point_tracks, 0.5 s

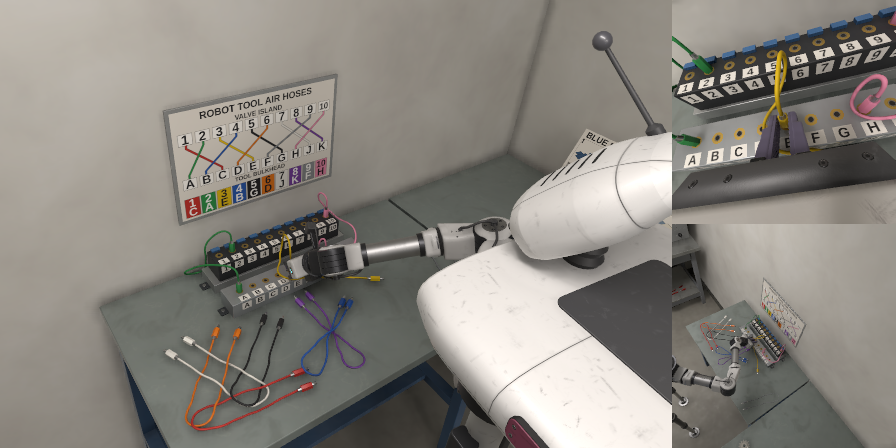R -115 106 1443, -49 10 87, 81 -31 49, 13. Base. Camera 1025, 6 -80 -60
0: (312.0, 261.3, 1.339)
1: (286.1, 265.4, 1.435)
2: (296.8, 261.0, 1.452)
base: (0.000, 0.000, 0.000)

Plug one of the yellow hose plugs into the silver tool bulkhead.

0: (311.5, 267.3, 1.352)
1: (288.1, 270.8, 1.451)
2: (294.6, 268.1, 1.461)
